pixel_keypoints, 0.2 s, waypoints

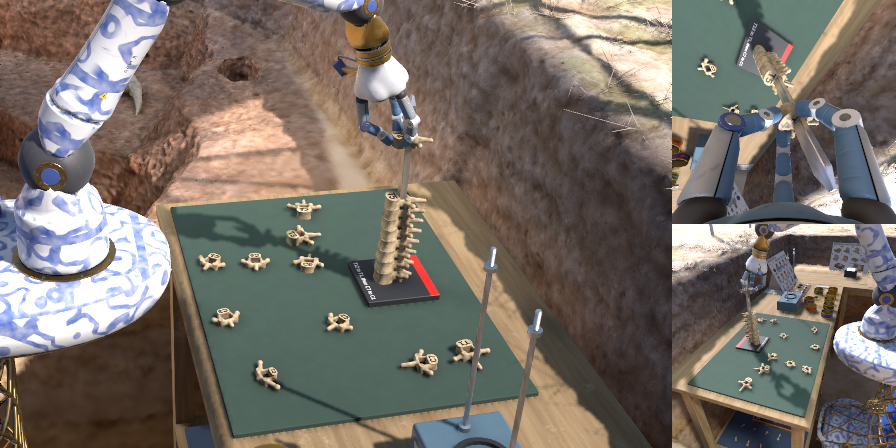R 99 -149 1799, 25 78 57, 93 -36 9, 23, tips 0 -11 145, 21 11 146, -21 11 146. Base. Camera 1110, 6 -85 -52

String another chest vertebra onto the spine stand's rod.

R540315514548409514562399513t500508496i485492493m515493493 B500500500
